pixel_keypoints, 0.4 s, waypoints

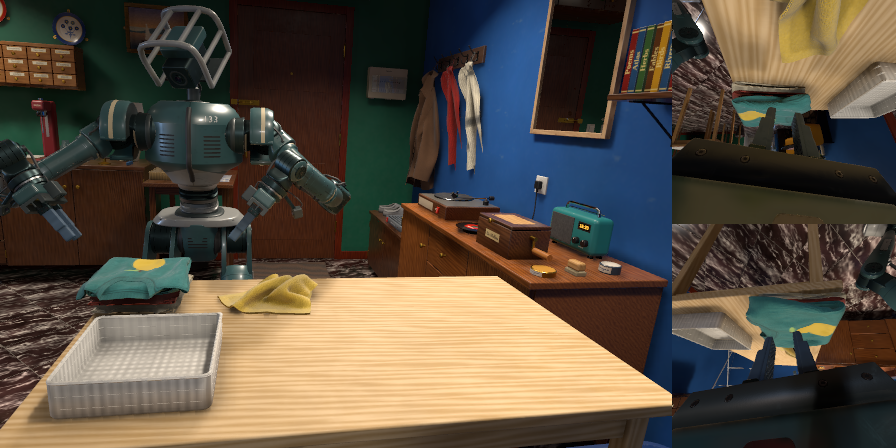R -579 22 965, 59 79 14, -18 -3 98, 26. L -235 25 1029, -62 78 -8, 17 3 -99, 24. Base. Camera 1229, 5 -97 -23

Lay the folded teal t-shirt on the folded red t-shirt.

R200449511229515492245512525 L431455500399515500400514500 B500500500
